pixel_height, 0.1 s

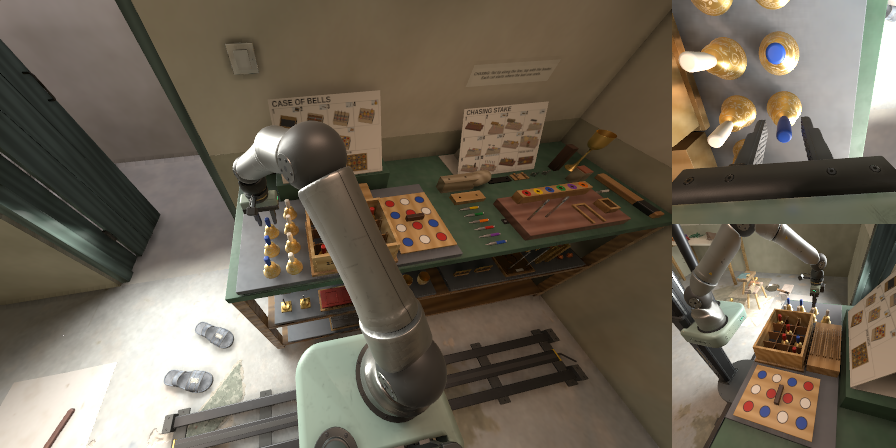R -242 609 509, 0 100 0, -98 0 -18, 40. Camera 703, 0 78 63, 100 0 0

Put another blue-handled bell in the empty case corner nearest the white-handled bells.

R267220095500500500460
